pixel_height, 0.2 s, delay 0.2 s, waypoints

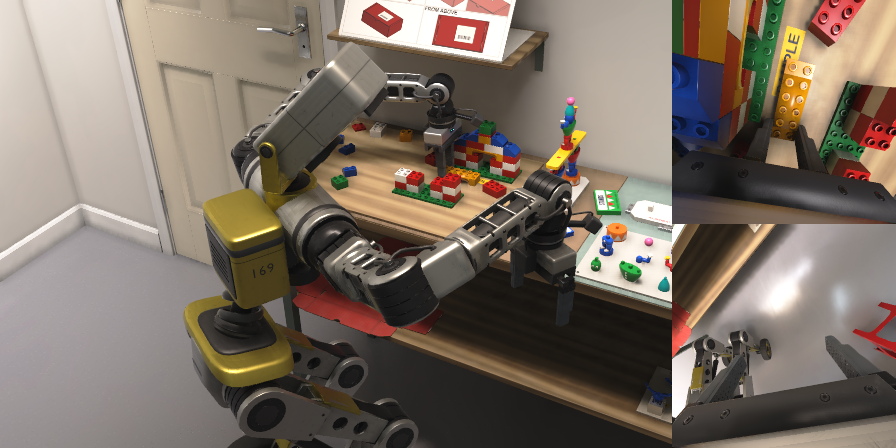R 274 915 1119, 0 100 0, 45 0 -89, 110. L 189 1045 1795, 6 100 -4, -53 0 -85, 31. Base. Camera 1074, -4 55 83, 100 8 0

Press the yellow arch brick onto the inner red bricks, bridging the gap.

R538297159 L441163050498481495469 B500500500
